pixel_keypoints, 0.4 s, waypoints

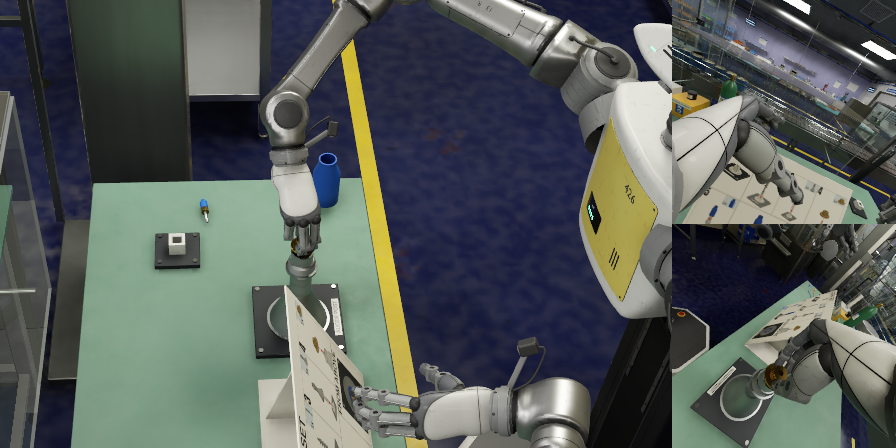R -58 28 1871, -6 69 73, 24 72 -65, 17, tips 15 30 134, 26 64 135, 7 64 135, -11 47 60. L 81 219 1472, -60 -22 77, 79 -30 53, 104, tips 9 10 133, 25 -112 135, 6 -113 135, -11 -113 131. Base. Camera 1595, 7 -70 -72

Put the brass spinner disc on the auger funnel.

R469448501471516498464527503t494519494i498489496m500493497r500500500 L615778500590708500522758500 B500500500
